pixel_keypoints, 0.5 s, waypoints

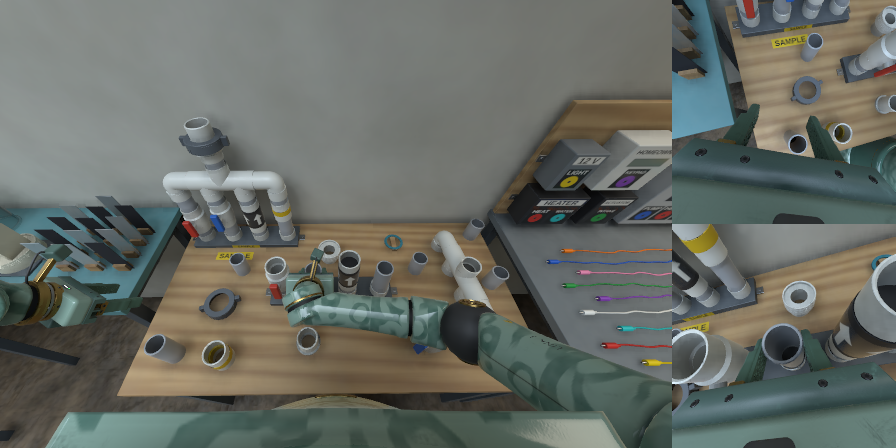R -63 136 676, -2 -11 99, 100 0 2, 47. L -473 158 530, 21 21 96, 91 32 -27, 66. Base. Head 0 50. Camera 1457, 0 -64 -77

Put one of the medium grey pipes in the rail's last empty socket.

R474602537468577530487577530 L215613500301617499275593500 B500500500
